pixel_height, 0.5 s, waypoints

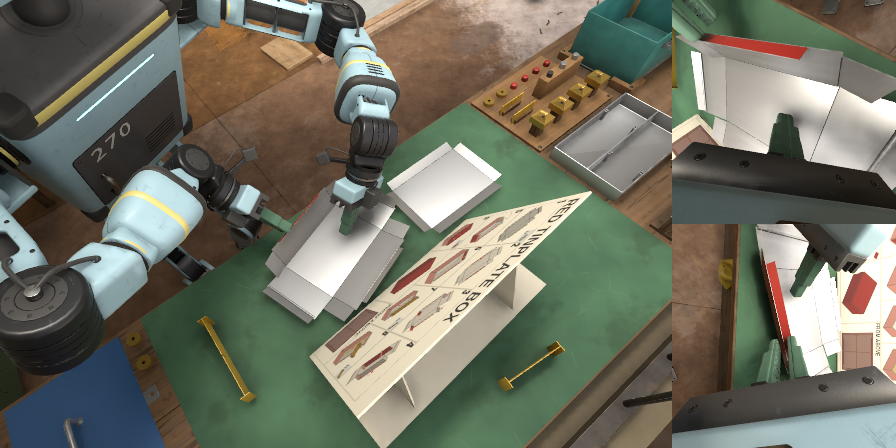R -173 659 386, 64 76 -13, 64 -62 -46, 12. L -49 710 402, -31 85 -42, 52 52 67, 0. Base. Camera 725, -8 86 50, 100 10 0

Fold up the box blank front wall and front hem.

R290234043501500502499 L345231000502500500501 B500500500
